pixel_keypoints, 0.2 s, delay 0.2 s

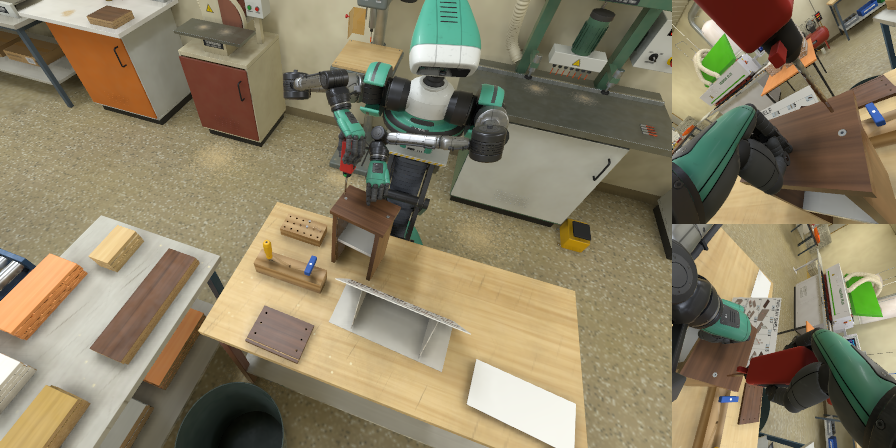R 33 -202 1030, -25 80 54, 74 52 -43, 34, tips 20 22 124, 20 77 126, 4 66 124, -12 63 121, -27 66 109. L 113 -77 1159, -7 83 56, 7 -56 83, 0, tips 21 -44 80, 17 -51 125, 6 -44 75, -10 -40 66, -22 -39 60. Base. Camera 1209, 3 -60 -80

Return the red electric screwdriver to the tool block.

R520344497504397495515406501t498513497i499484497m500502501r500500500l500500500 L536426509532471511532475512t501500500i498489502m500500500r500500500l500500500 B500500500
